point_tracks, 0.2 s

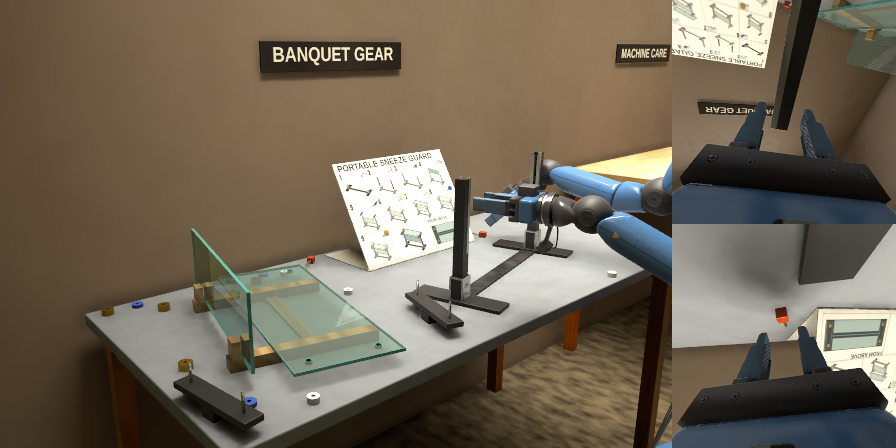R 486 -15 1880, -59 61 53, -51 23 -83, 38. L 322 -49 1312, -80 -14 58, -60 22 -77, 47. Base. Camera 532, -2 -97 -25
0: (520.3, 193.9, 1.816)
1: (493.9, 216.2, 1.904)
2: (488.5, 220.4, 1.856)
10: (538.4, 207.3, 1.242)
11: (476.8, 203.6, 1.286)
12: (489.4, 197.6, 1.338)
base: (0.000, 0.000, 0.000)

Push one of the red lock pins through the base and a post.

0: (519.1, 197.5, 1.821)
1: (492.8, 219.5, 1.909)
2: (487.3, 223.8, 1.861)
